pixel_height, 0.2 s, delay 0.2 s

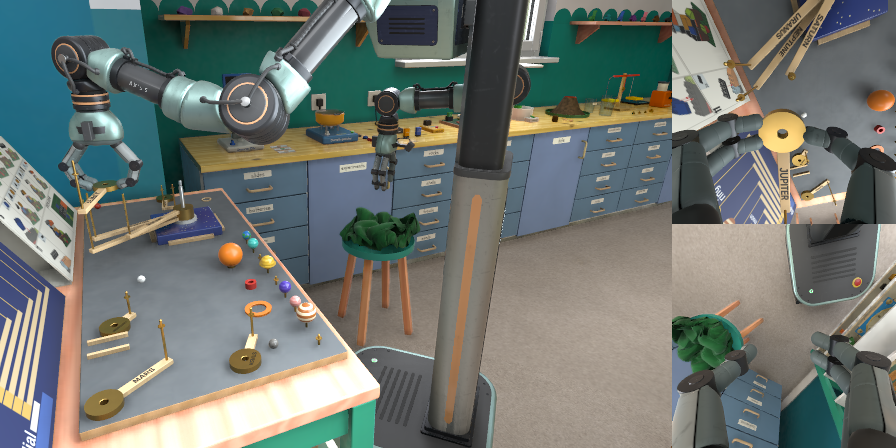R 152 431 1346, 1 100 3, -47 3 -88, 60, tips 0 -39 146, 12 38 146, -12 38 146. L -430 288 843, -1 100 0, 100 1 7, 39, tips 0 28 130, 12 -28 131, -12 -28 130. Base. Camera 477, 0 39 92, 100 -1 0

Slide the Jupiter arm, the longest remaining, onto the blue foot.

R384180046500500500501t500500500i500501500m500501500 L120181191500520499485t500483492i500513495m500512495 B500500500
